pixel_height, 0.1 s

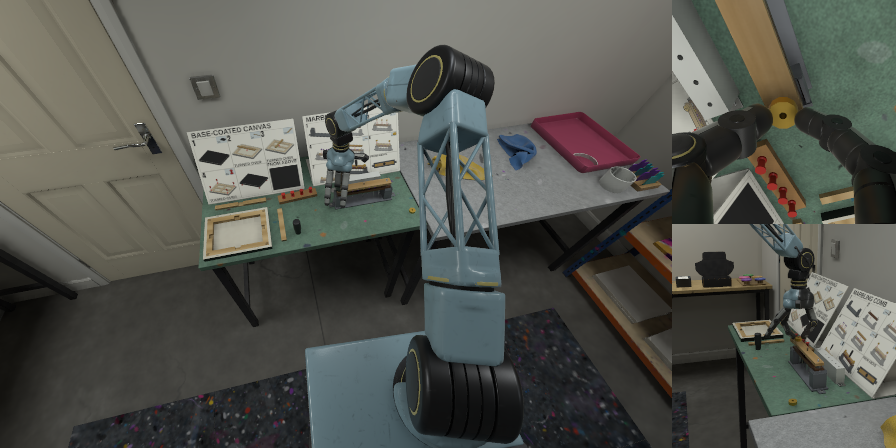R 17 831 837, 0 100 1, -19 0 -98, 17, tips 0 -22 175, 30 113 166, 0 19 178, -30 113 166. Camera 955, 0 80 60, 100 0 0

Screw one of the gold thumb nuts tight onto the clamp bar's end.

R339182123500541500485t500503499i500495503m500495499r500494504
